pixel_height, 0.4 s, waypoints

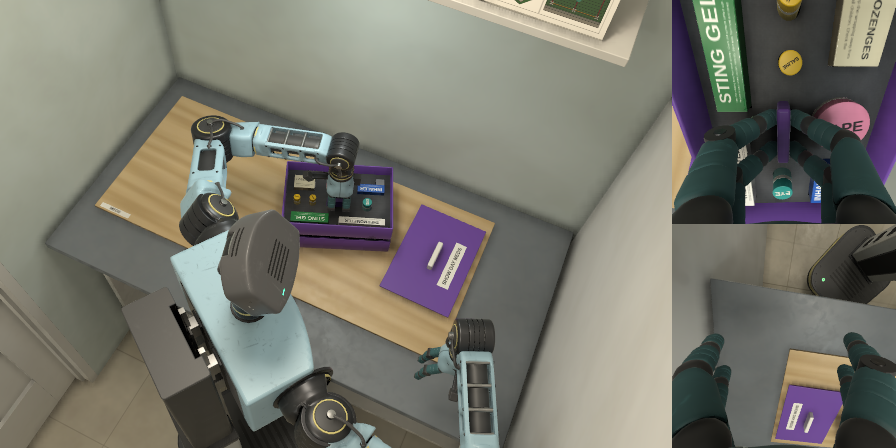R 288 1356 444, 0 100 0, -96 0 27, 112, tips 19 -66 131, 19 66 131, -19 66 131, -19 -66 131. L 56 1436 926, -1 100 4, 4 -4 100, 5, tips 19 10 130, 19 -11 131, -19 -11 131, -19 10 131. Base. Camera 1555, 3 86 51, 100 -3 0

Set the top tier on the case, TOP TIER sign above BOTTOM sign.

R450375200 L338201116501500500495t500479488i500535476m500535476r500467477 B500500500
